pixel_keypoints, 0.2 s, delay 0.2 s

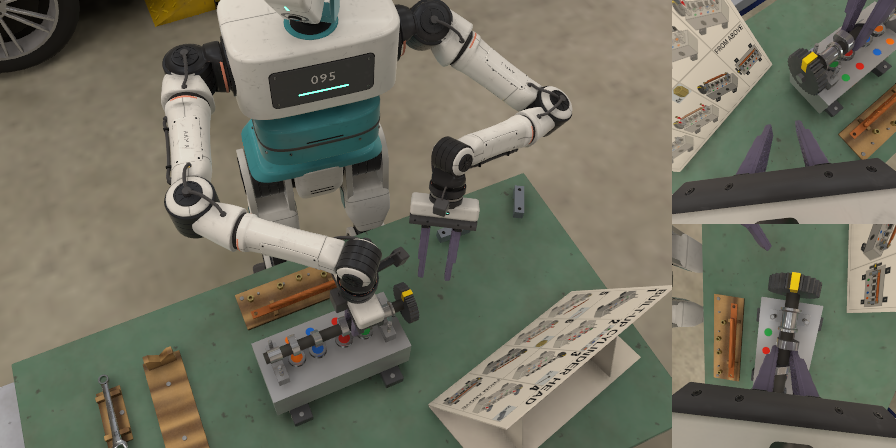R 35 189 1279, 0 50 87, 39 80 -46, 21. L 202 97 1365, -5 86 51, -99 -12 9, 42. Base. Camera 1342, -2 -54 -84

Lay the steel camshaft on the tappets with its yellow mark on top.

R519608503515638499520652506 L605493500 B500500500
